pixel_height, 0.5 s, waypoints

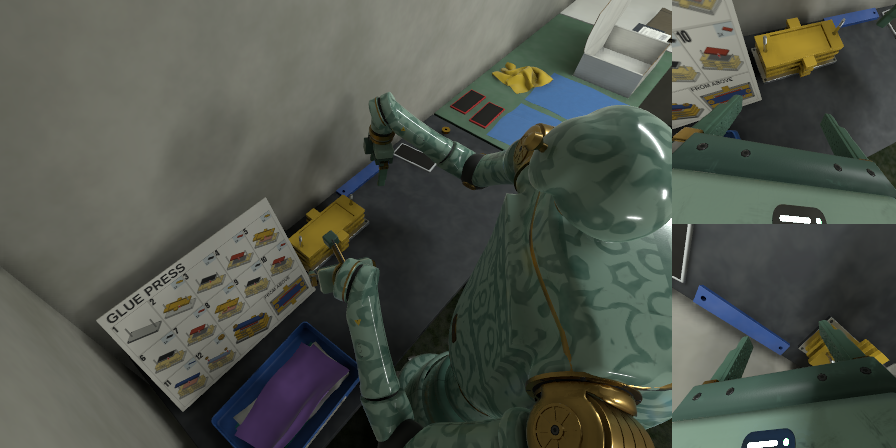R 120 864 852, -1 100 0, 15 0 -99, 93. L 4 810 481, -15 78 60, 97 -1 26, 110. Base. Camera 992, 0 80 60, 100 0 0

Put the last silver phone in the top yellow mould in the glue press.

R402150106500537499497 L337269182500500500500 B500500500
